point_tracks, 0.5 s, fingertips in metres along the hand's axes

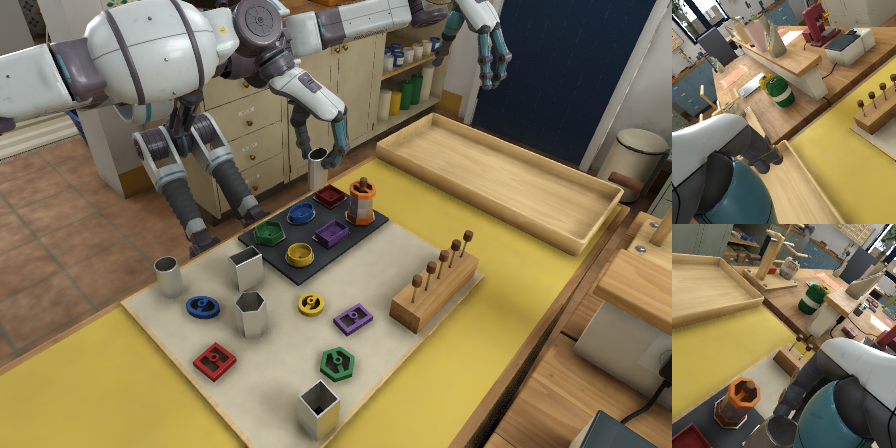R -32 -137 873, -3 77 64, 91 29 -31, 27, tips 21 32 153, 30 79 155, 6 79 154. L 275 -334 966, -4 76 64, -62 -52 58, 119, tips 21 14 152, 30 -130 154, 6 -130 154. Camera 651, 4 -76 -64
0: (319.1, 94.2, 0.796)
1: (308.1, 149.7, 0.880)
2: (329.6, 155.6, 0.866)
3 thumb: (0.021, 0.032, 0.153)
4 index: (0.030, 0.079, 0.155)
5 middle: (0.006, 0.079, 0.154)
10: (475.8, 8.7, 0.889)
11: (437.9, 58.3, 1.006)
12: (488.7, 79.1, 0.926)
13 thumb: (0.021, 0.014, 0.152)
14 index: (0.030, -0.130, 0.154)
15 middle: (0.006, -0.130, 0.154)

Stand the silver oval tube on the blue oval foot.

0: (300.7, 123.1, 0.845)
1: (295.6, 173.0, 0.930)
2: (306.8, 179.3, 0.914)
3 thumb: (0.025, 0.069, 0.140)
4 index: (0.029, 0.053, 0.145)
5 middle: (0.006, 0.068, 0.150)
10: (476.1, 8.9, 0.889)
11: (438.1, 58.5, 1.007)
12: (488.9, 79.3, 0.926)
